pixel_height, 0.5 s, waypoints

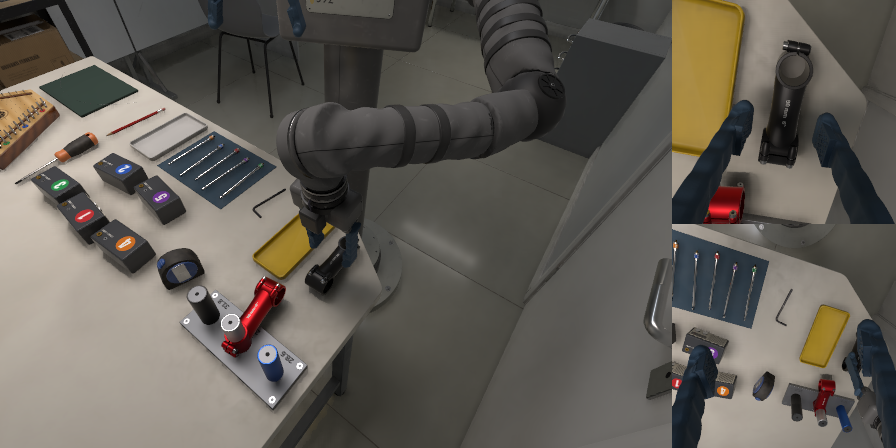R -124 232 605, 0 100 0, 98 0 -18, 124. L 0 508 364, 7 99 11, 82 0 -57, 55. Camera 586, 1 77 63, 100 -1 0

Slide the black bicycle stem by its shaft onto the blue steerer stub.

R256022354 L332265018507503494500
